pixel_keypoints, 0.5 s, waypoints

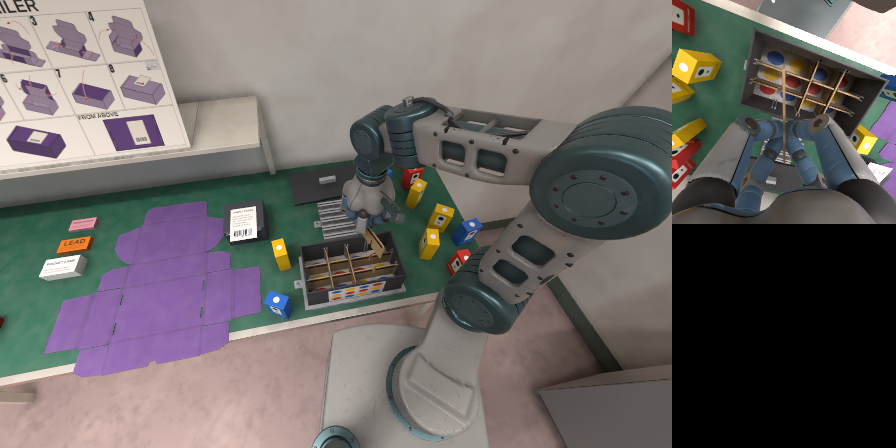R 69 -5 668, 0 56 83, -96 -22 15, 4, tips 0 -11 156, 12 0 156, 0 12 156, -11 0 157. Base. Head 6 56. Camera 743, 0 -56 -83

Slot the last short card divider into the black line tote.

R544469506541516504534512506t500516490i476500484m500476485r526500483 E499499
